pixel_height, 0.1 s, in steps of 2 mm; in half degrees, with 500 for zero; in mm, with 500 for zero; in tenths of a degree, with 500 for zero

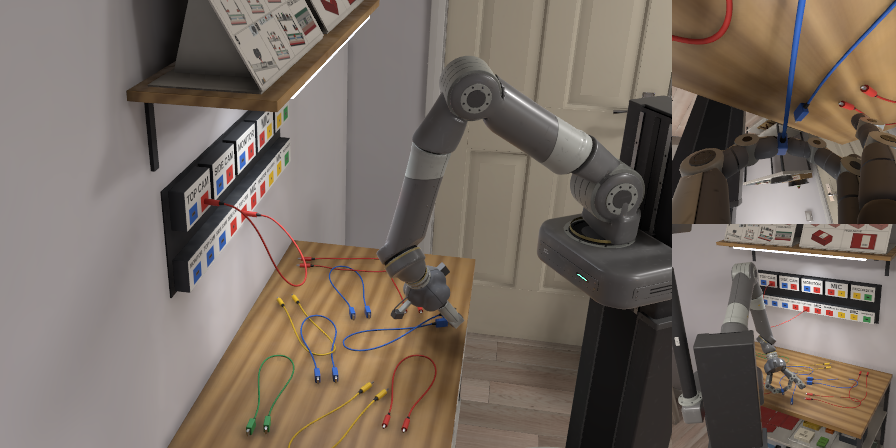R 272 1007 1652, 46 78 44, -51 -18 84, 6, tips 0 -18 157, 30 96 176, 0 11 160, -30 102 173. Base. Camera 1852, 0 42 91, 100 -1 0

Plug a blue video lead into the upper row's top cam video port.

R445304435498498501494t500509495i500498501m500487493r500498502 B500500500
